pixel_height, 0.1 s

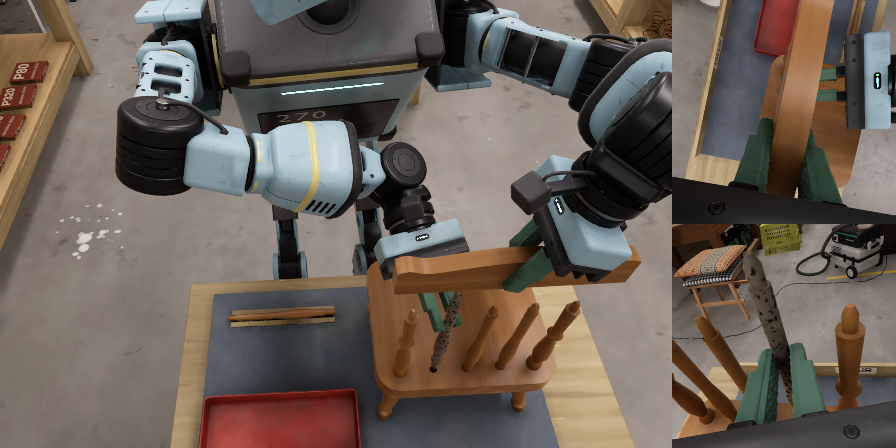R 134 603 308, 28 35 -89, -95 1 -30, 12. L 186 477 302, -34 94 -2, -6 0 100, 20. Base. Camera 921, -1 79 61, 100 1 0

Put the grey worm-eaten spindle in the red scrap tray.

R443316319501501499488 L513269444500500500480 B500500500
